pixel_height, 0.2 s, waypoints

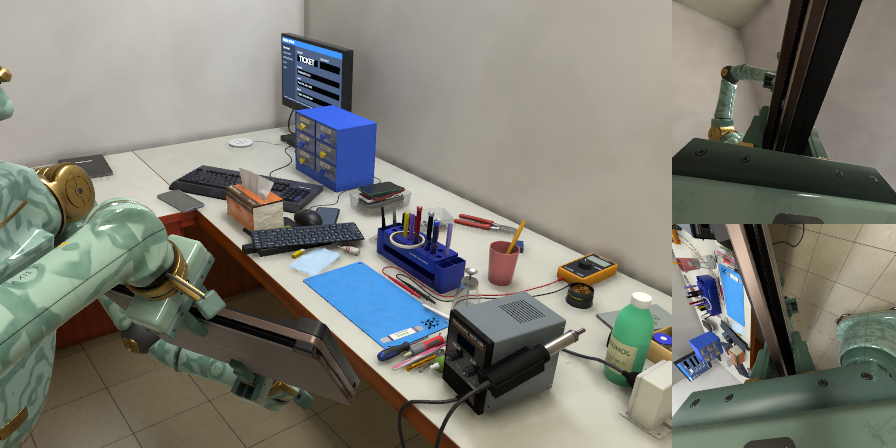R -165 461 677, 23 82 53, -34 57 -74, 22. L -129 587 774, -17 -80 -57, 34 -59 73, 39. Camera 766, 1 43 90, 100 -2 0

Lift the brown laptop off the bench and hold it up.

R201316306500500500478 L243347184497500501492
